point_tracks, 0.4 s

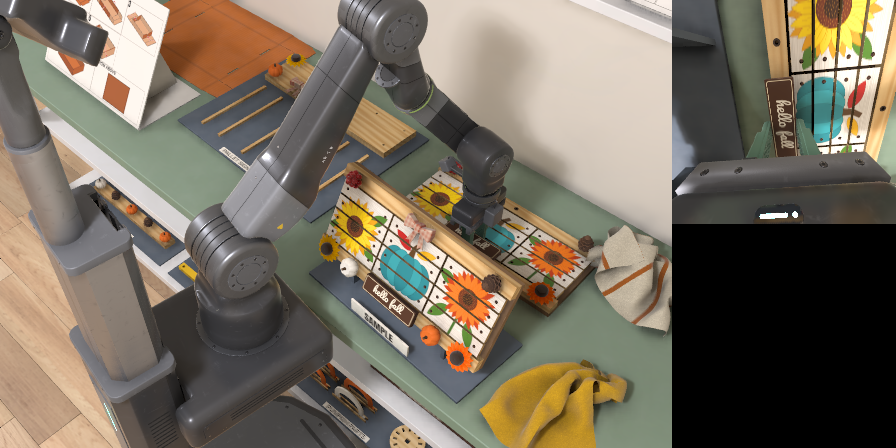R 272 31 1558, 3 68 73, 70 -54 48, 33. Base. Camera 1229, -2 -68 -73
0: (479.2, 195.6, 1.470)
1: (464.3, 245.9, 1.545)
2: (480.8, 231.3, 1.571)
base: (0.000, 0.000, 0.000)

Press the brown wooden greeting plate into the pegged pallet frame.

0: (478.8, 199.6, 1.479)
1: (469.2, 244.9, 1.561)
2: (475.4, 239.3, 1.571)
